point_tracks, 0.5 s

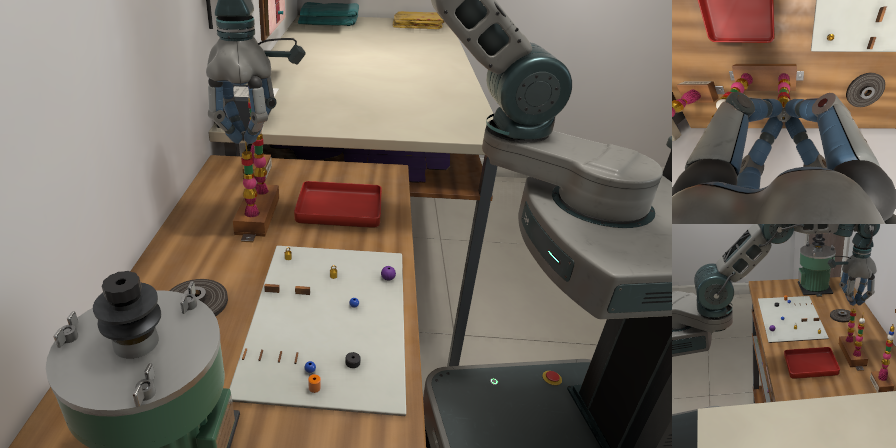R -160 -163 925, -1 85 53, -77 33 -55, 13, tips 0 -17 157, 16 0 158, 0 16 158, -16 0 158. Base. Camera 555, 1 -85 -53
0: (237.7, 60.4, 0.861)
1: (251.8, 127.4, 0.934)
2: (235.3, 132.0, 0.915)
3: (0.000, -0.017, 0.157)
4: (0.016, 0.000, 0.158)
5: (0.000, 0.016, 0.158)
6: (-0.016, 0.000, 0.158)
base: (0.000, 0.000, 0.000)

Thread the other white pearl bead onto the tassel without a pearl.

0: (238.6, 73.6, 0.873)
1: (249.2, 139.8, 0.942)
2: (239.5, 142.6, 0.931)
3: (0.000, -0.014, 0.155)
4: (0.010, -0.002, 0.156)
5: (0.000, 0.011, 0.156)
6: (-0.010, -0.002, 0.156)
